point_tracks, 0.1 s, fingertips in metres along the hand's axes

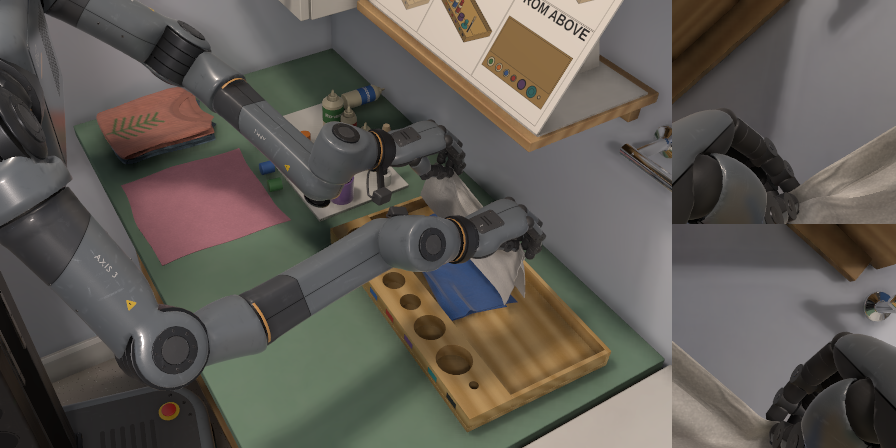R 269 28 1154, 49 43 76, 74 -66 -10, 0, tips 16 45 121, 24 58 124, 6 57 124, -13 51 121. L 184 -87 1268, 50 42 76, -74 67 12, 0, tips 19 -48 120, 25 -61 125, 6 -57 125, -13 -53 121. Camera 991, -1 -72 -69
0: (486.7, 206.4, 1.063)
1: (508.8, 246.3, 1.155)
2: (519.0, 237.5, 1.153)
3 thumb: (0.016, 0.045, 0.121)
4 index: (0.024, 0.058, 0.124)
5 middle: (0.006, 0.057, 0.124)
6 ring: (-0.013, 0.051, 0.121)
10: (416.0, 133.5, 1.177)
11: (441.8, 174.4, 1.269)
12: (450.9, 166.2, 1.267)
13 thumb: (0.019, -0.048, 0.120)
14 index: (0.025, -0.061, 0.125)
15 middle: (0.006, -0.057, 0.125)
16 ring: (-0.013, -0.053, 0.121)

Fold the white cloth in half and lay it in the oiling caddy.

0: (502.6, 209.7, 1.071)
1: (525.5, 247.4, 1.163)
2: (535.5, 238.5, 1.160)
3 thumb: (0.022, 0.071, 0.106)
4 index: (0.022, 0.037, 0.115)
5 middle: (0.006, 0.046, 0.119)
10: (430.6, 136.7, 1.186)
11: (457.2, 175.5, 1.278)
12: (466.1, 167.2, 1.275)
13 thumb: (0.022, -0.072, 0.106)
14 index: (0.023, -0.040, 0.116)
15 middle: (0.006, -0.045, 0.119)
